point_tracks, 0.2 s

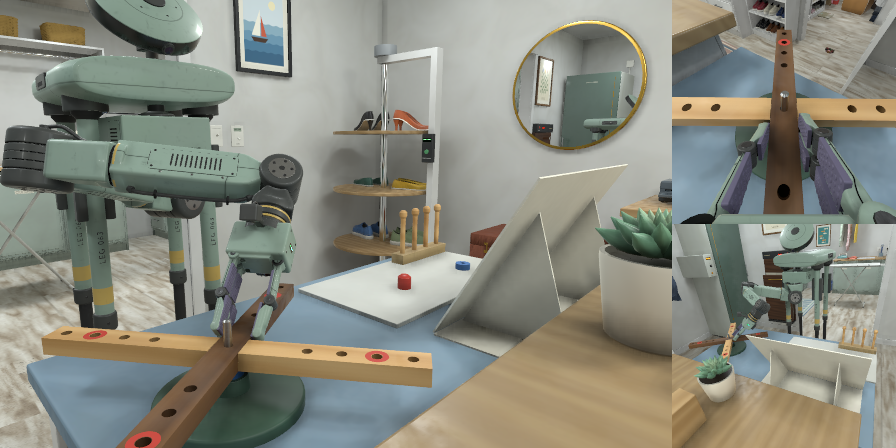R -120 128 573, -12 79 -60, -99 -3 16, 35. Base. Camera 315, 0 -98 -19
0: (261.4, 246.2, 0.645)
1: (261.6, 325.5, 0.569)
2: (219.9, 322.5, 0.577)
base: (0.000, 0.000, 0.000)

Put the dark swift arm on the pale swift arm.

0: (261.4, 245.7, 0.645)
1: (267.8, 325.3, 0.567)
2: (214.0, 321.5, 0.579)
